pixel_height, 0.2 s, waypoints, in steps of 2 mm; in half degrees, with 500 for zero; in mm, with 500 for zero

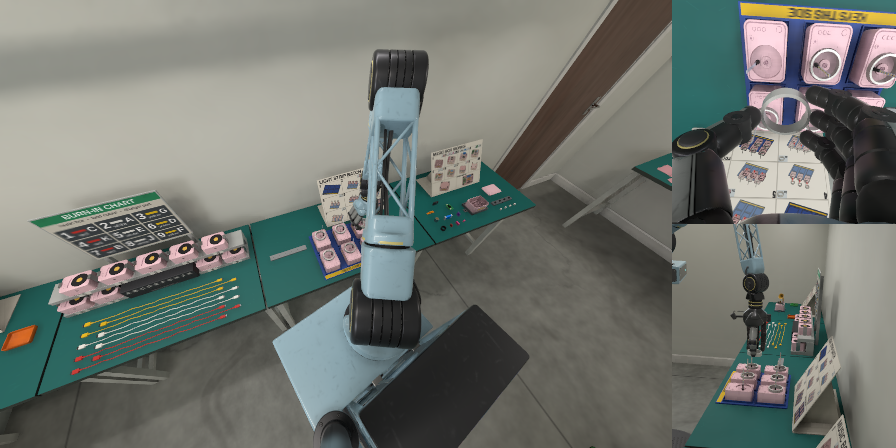R 141 915 710, -1 100 1, -93 0 -38, 57, tips 0 -39 176, 30 32 177, 0 41 178, -30 32 178. Camera 1935, 0 80 60, 100 0 0

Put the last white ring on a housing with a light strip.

R369222504499500499485t500505499i500500500m500492499r500500500
